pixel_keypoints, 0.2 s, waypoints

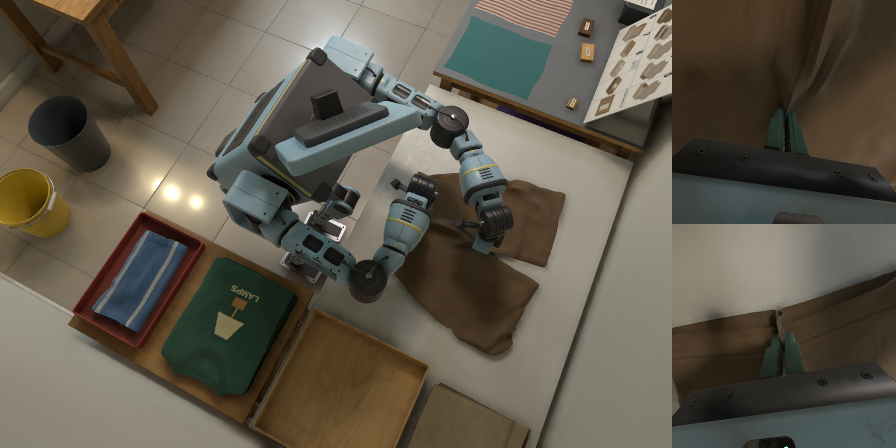R 247 -18 1641, 4 38 93, 46 -83 32, 6. L 439 69 1597, 4 38 92, 46 -83 32, 5. Base. Camera 1543, -4 -37 -93

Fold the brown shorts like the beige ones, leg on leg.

R582461487576489489579482487 L653507486644525486642531488
